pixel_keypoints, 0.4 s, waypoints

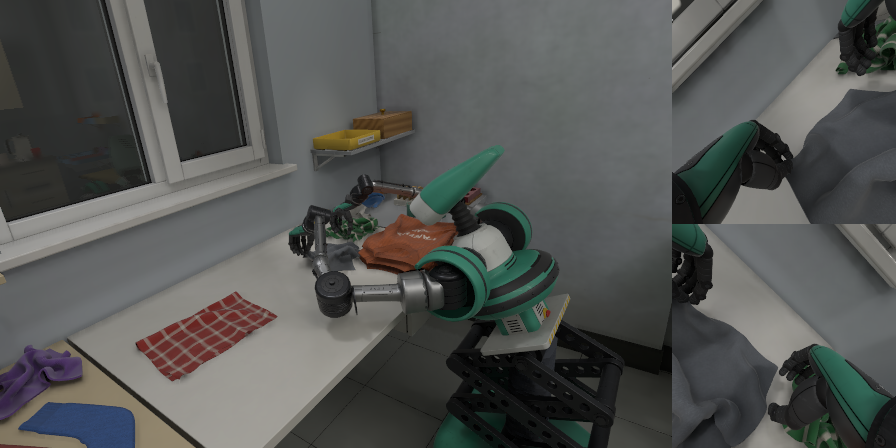R 26 27 1635, 7 93 36, -86 -13 49, 43, tips 15 18 124, 21 75 125, 4 76 125, -13 76 122, -28 78 109. L -111 100 1495, -2 89 46, 61 37 -70, 0, tips 17 -46 122, 22 -58 126, 4 -51 124, -13 -51 121, -28 -53 109. Base. Camera 1442, -9 -93 -35

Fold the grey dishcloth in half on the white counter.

R501470502511514499496510504t500500500i500500500m500500500r500500500l500499500 L466497494468542495466539495t502479489i497516494m500504498r500501500l500500500 B500500500
